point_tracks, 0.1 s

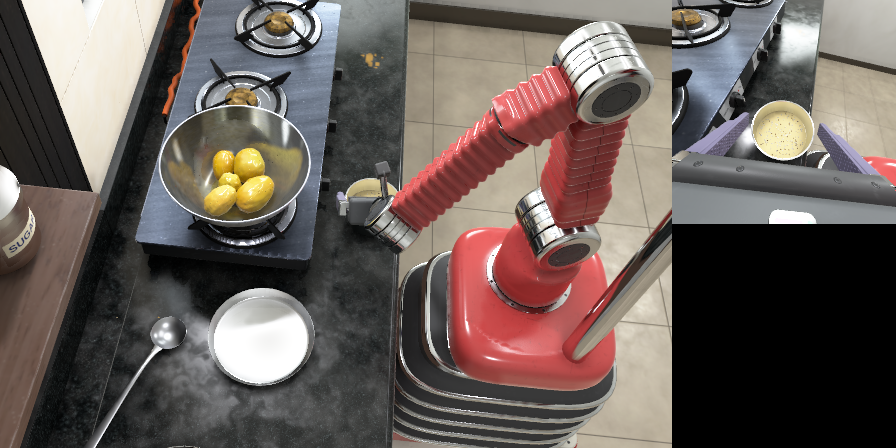R 79 -52 1453, -7 -19 98, 100 1 7, 128. Camera 1242, 6 -56 -83
0: (380.8, 207.9, 1.336)
1: (337.4, 197.6, 1.448)
2: (408.5, 198.4, 1.459)

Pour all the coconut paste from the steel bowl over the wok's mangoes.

0: (379.7, 211.3, 1.356)
1: (336.8, 200.9, 1.468)
2: (407.0, 201.7, 1.479)
